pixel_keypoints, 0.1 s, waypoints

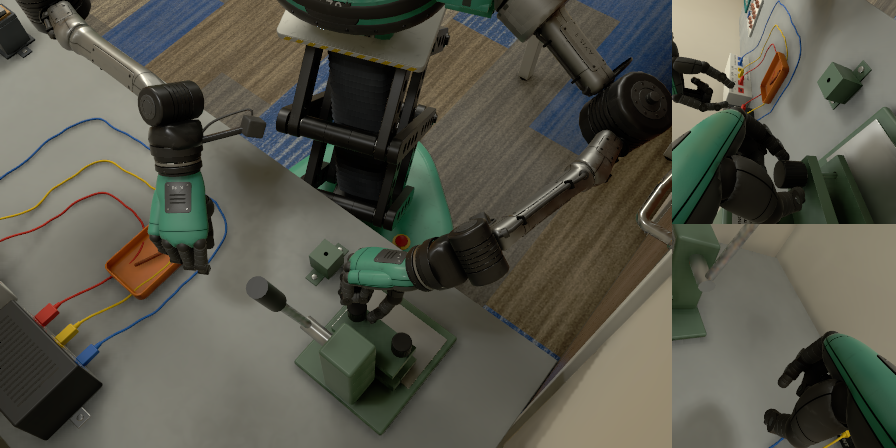R -183 43 906, 4 55 84, 0 84 -55, 14, tips 15 27 124, 15 67 125, 6 44 74, -9 40 66, -21 39 59. L 34 117 911, -29 74 61, 82 51 -24, 17, tips 16 -24 124, 15 -69 125, 6 -45 63, -10 -43 56, -22 -42 51. Base. Camera 958, -4 -49 -87

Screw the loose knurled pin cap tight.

R351472500371526501369561499t500499500i500500501m500500499r500500499l500500500 L535518509535624504507616497t500503500i500498500m500501501r500500499l501501501 B500500500
